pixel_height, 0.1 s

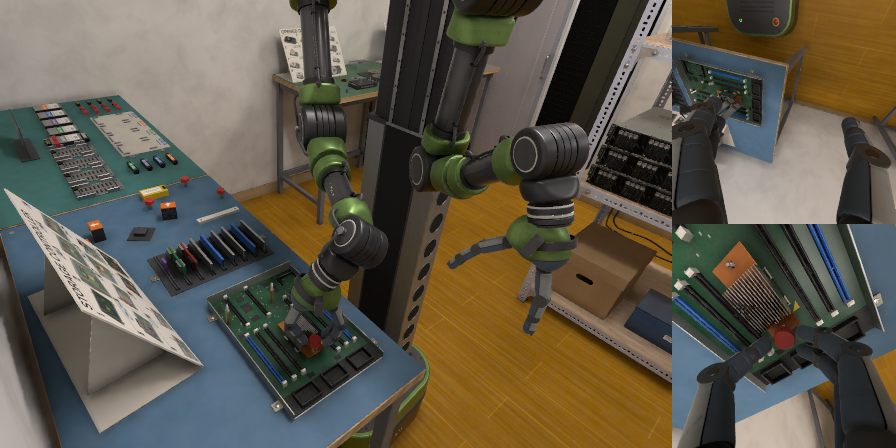R 4 640 538, 2 100 -3, 99 -1 15, 27, tips 0 -22 146, 12 22 147, -12 21 147. L 287 448 486, -31 95 5, 66 25 -71, 126, tips 0 75 145, 12 -74 147, -12 -74 147. Base. Camera 702, 4 57 82, 100 -7 0

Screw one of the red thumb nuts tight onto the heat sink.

R314337059499425504496t500504500i500496500m500496500 L492290254 B500500500
